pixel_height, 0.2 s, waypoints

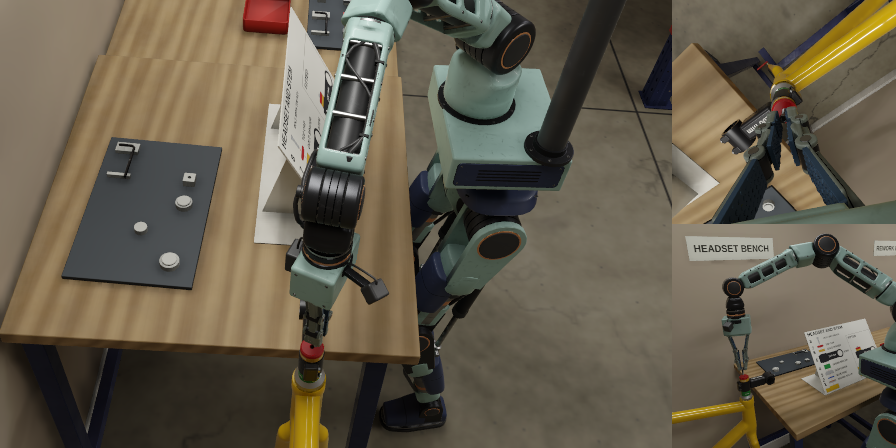R 48 943 622, 0 100 -1, -39 -1 -92, 8. Base. Camera 1167, 6 75 66, 100 -8 0

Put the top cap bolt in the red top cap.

R312328218500500500492 B500500500
